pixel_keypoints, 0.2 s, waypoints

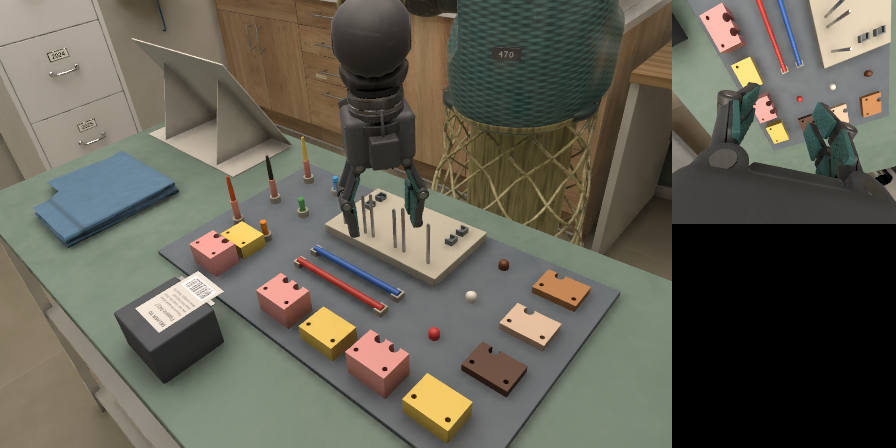R 61 -15 686, 10 80 59, 99 -16 4, 70. Base. Camera 618, -10 -81 -58

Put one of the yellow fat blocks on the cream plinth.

R554417482525550473589524491 B500500500
